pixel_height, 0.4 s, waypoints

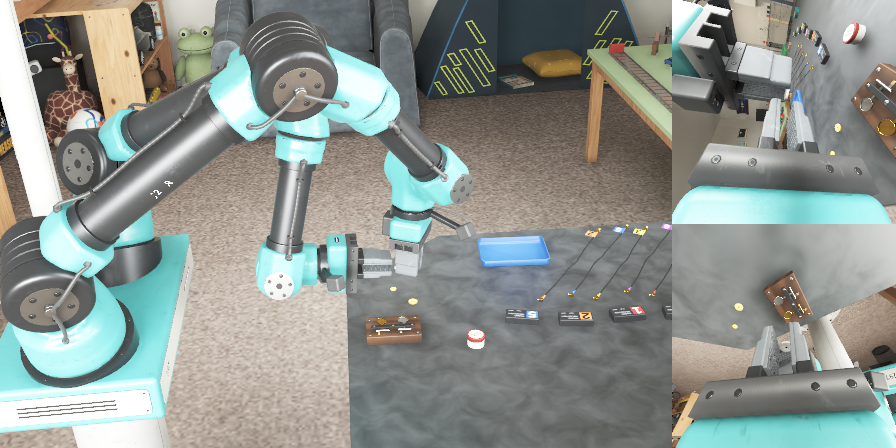R 77 746 1255, -9 100 -1, -33 -4 -94, 17. L 34 754 1278, 99 9 6, -9 100 -1, 12. Camera 891, -3 46 89, 100 7 0

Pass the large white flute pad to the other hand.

R408264145500500500497 L389263137500500500500
